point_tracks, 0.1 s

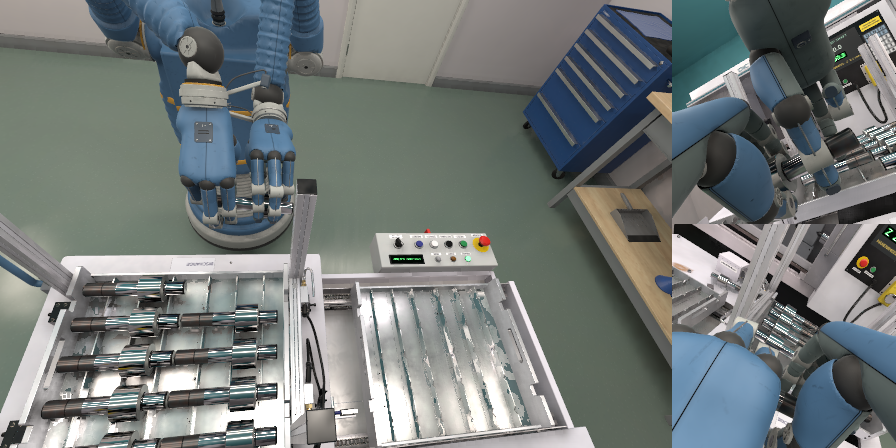R -251 -50 765, -12 59 80, 8 81 -58, 56, tips 27 33 198, 37 115 199, 7 116 199, -17 53 108. L -180 -40 789, -7 98 20, -34 -21 92, 45, tips 24 -52 199, 39 -121 203, 7 -125 204, -18 -54 157. Camera 908, 16 -55 -82
0: (219.2, 164.4, 0.669)
1: (229.3, 189.6, 0.787)
2: (225.8, 214.8, 0.743)
3: (0.027, 0.033, 0.198)
4: (0.037, 0.115, 0.199)
5: (0.007, 0.116, 0.199)
6: (-0.017, 0.053, 0.108)
10: (261.9, 155.6, 0.765)
11: (258.8, 204.1, 0.819)
12: (262.2, 208.6, 0.759)
13: (0.024, -0.052, 0.199)
14: (0.039, -0.121, 0.203)
15: (0.007, -0.125, 0.204)
16: (-0.018, -0.054, 0.157)

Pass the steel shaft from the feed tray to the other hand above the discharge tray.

0: (228.5, 166.3, 0.677)
1: (237.2, 191.1, 0.795)
2: (234.2, 216.0, 0.751)
4: (0.038, 0.115, 0.199)
10: (262.0, 153.4, 0.762)
11: (259.1, 202.8, 0.809)
12: (261.8, 206.1, 0.763)
13: (0.030, -0.078, 0.191)
14: (0.038, -0.109, 0.202)
15: (0.006, -0.112, 0.201)
16: (-0.019, -0.061, 0.163)
